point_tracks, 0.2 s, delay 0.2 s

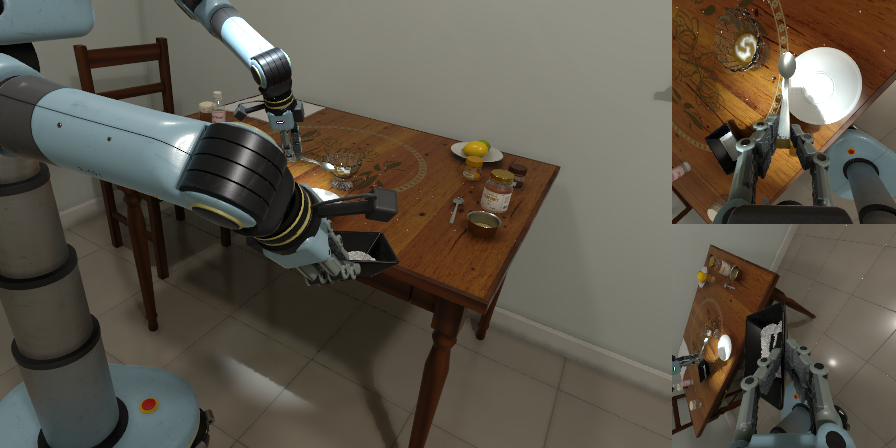R 5 48 563, 37 38 85, 7 90 -43, 4. L -106 -168 1126, 11 65 75, -3 76 -65, 14. Camera 559, 7 -86 -50
0: (295.2, 226.3, 0.462)
1: (338.7, 254.0, 0.569)
2: (340.1, 272.5, 0.558)
10: (281.1, 112.0, 1.035)
11: (290.4, 158.1, 1.115)
12: (291.7, 148.6, 1.137)

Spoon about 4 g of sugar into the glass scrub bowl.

0: (295.1, 226.3, 0.461)
1: (338.8, 255.3, 0.567)
2: (340.0, 270.9, 0.559)
10: (266.8, 131.6, 1.063)
11: (282.5, 180.1, 1.114)
12: (282.9, 175.0, 1.137)
